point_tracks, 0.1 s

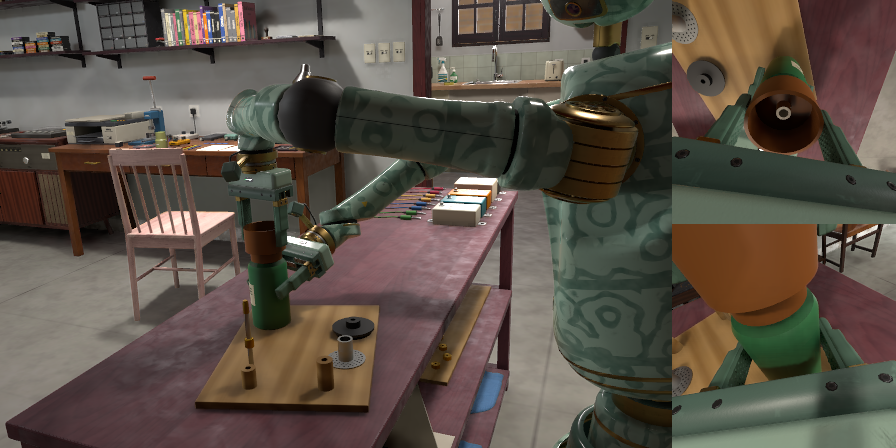R -123 113 1062, -63 54 -56, -72 -14 68, 69. L -127 22 1037, 5 96 27, -81 -12 58, 71. Base. Camera 476, -5 -96 -27
0: (310.4, 248.1, 1.129)
1: (283.4, 290.7, 1.032)
2: (251.6, 280.1, 1.092)
10: (257.4, 168.2, 1.004)
11: (244.7, 231.9, 1.063)
12: (282.7, 238.7, 1.011)
base: (0.000, 0.000, 0.000)

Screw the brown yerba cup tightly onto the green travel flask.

0: (310.2, 248.3, 1.129)
1: (282.2, 291.0, 1.034)
2: (252.3, 281.0, 1.091)
10: (257.5, 169.0, 1.006)
11: (255.7, 230.3, 1.076)
12: (271.6, 241.9, 1.001)
